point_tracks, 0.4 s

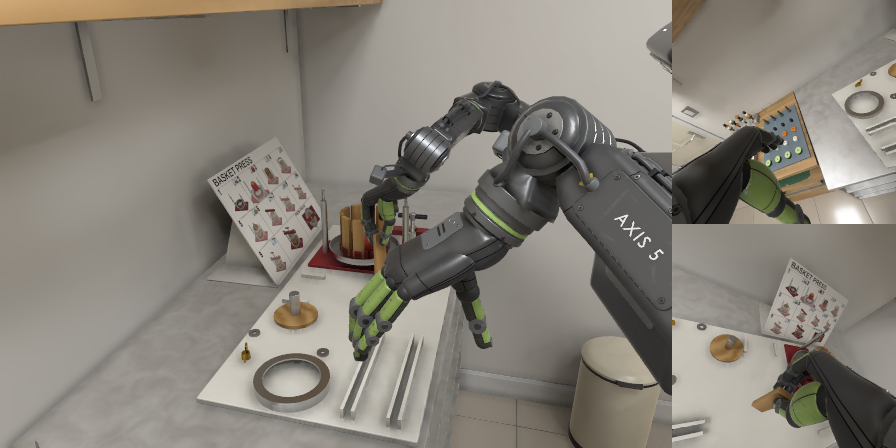R 87 28 1053, 4 92 38, -64 -27 72, 5, tips 15 37 124, 24 57 125, 6 57 125, -10 42 56, -22 42 51. L 86 111 524, 4 92 39, 100 0 -10, 96, tips 15 12 123, 21 -106 124, 4 -106 125, -13 -107 122, -28 -104 102. Base. Camera 626, -4 -92 -39
0: (378.1, 179.7, 1.007)
1: (383.1, 238.9, 1.044)
2: (374.3, 235.3, 1.062)
3: (0.015, 0.037, 0.124)
4: (0.024, 0.057, 0.125)
5: (0.006, 0.057, 0.125)
6: (-0.010, 0.042, 0.056)
7: (-0.022, 0.042, 0.051)
10: (424.8, 224.5, 0.477)
11: (481.4, 336.3, 0.519)
12: (363.3, 334.1, 0.530)
13: (0.015, 0.012, 0.123)
14: (0.021, -0.106, 0.124)
15: (0.004, -0.106, 0.125)
16: (-0.013, -0.107, 0.122)
17: (-0.028, -0.104, 0.102)
base: (0.000, 0.000, 0.000)

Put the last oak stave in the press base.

0: (373.7, 162.7, 1.099)
1: (377.4, 217.4, 1.138)
2: (372.3, 214.5, 1.154)
3: (0.017, 0.053, 0.118)
4: (0.023, 0.049, 0.122)
5: (0.006, 0.050, 0.122)
6: (-0.011, 0.043, 0.056)
7: (-0.021, 0.041, 0.051)
10: (424.8, 224.0, 0.478)
11: (481.3, 335.8, 0.519)
12: (363.4, 333.7, 0.530)
